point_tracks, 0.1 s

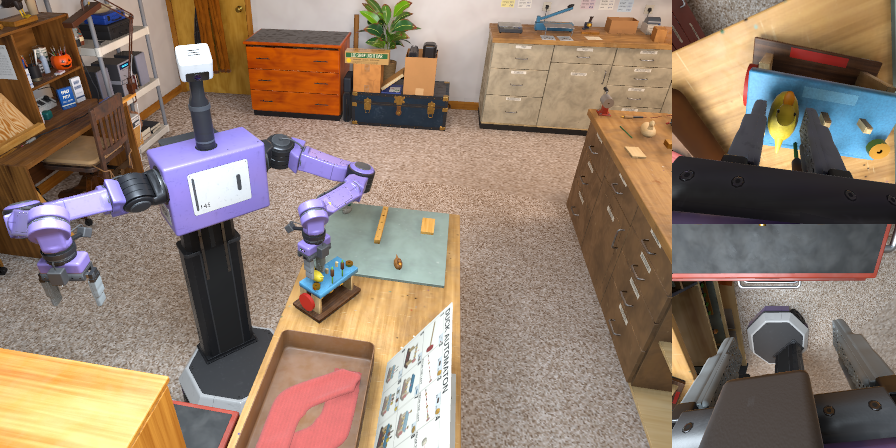R -605 175 1176, 1 83 56, -100 0 2, 94. L -64 145 1538, 0 83 57, 68 -42 60, 35. Base. Camera 1130, -1 -83 -56
0: (61.3, 257.1, 1.108)
1: (101.5, 297.5, 1.174)
2: (53.5, 297.4, 1.177)
10: (313.1, 238.5, 1.470)
11: (320.5, 265.8, 1.555)
12: (307.8, 274.3, 1.522)
base: (0.000, 0.000, 0.000)

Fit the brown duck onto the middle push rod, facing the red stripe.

0: (61.3, 257.0, 1.108)
1: (101.5, 297.4, 1.174)
2: (53.5, 297.3, 1.177)
10: (318.1, 226.8, 1.460)
11: (325.4, 255.0, 1.545)
12: (312.4, 263.2, 1.512)
